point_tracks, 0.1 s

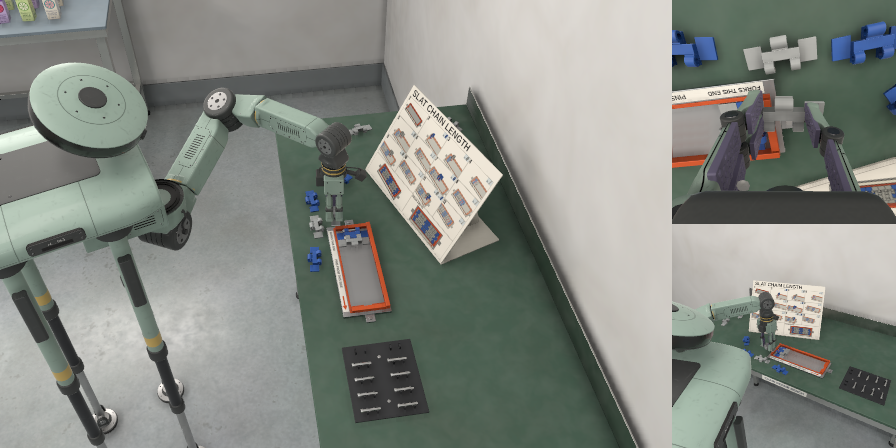R -5 -42 1958, 0 68 73, -2 -73 68, 42. Base. Camera 2349, -1 -68 -73
0: (332.8, 175.8, 1.871)
1: (333.3, 216.0, 1.937)
2: (332.9, 199.8, 1.980)
base: (0.000, 0.000, 0.000)

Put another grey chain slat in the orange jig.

0: (338.2, 183.2, 1.852)
1: (342.5, 221.7, 1.922)
2: (334.0, 208.7, 1.956)
